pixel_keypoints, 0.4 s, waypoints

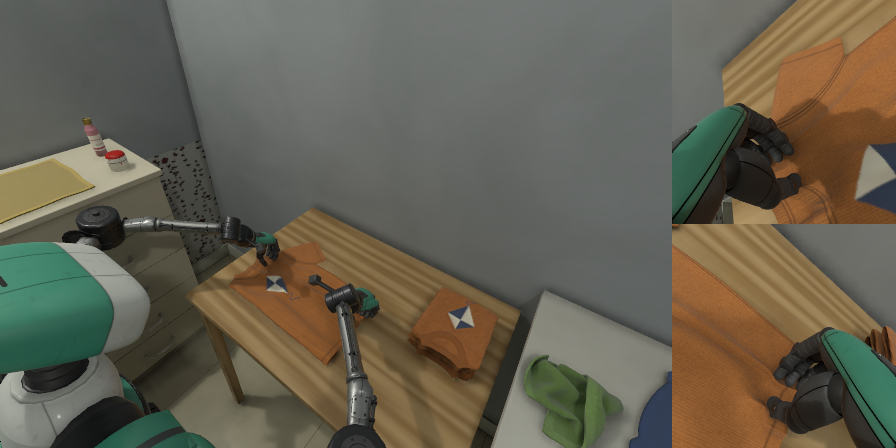R 59 268 940, -3 77 63, 61 -48 63, 20, tips 15 30 124, 21 64 125, 4 65 125, -12 65 122, -28 67 109. L -232 125 1105, -1 78 62, -61 49 -62, 21, tips 15 -29 124, 21 -65 125, 4 -65 125, -12 -65 122, -28 -67 110. Base. Camera 812, 3 -78 -63

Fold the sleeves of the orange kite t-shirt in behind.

R521595498516638505521631492t502522493i499488497m500493498r500494500l500494500 L427514498430555504434550493t503469487i499517494m501509496r500505500l500505500 B500500500
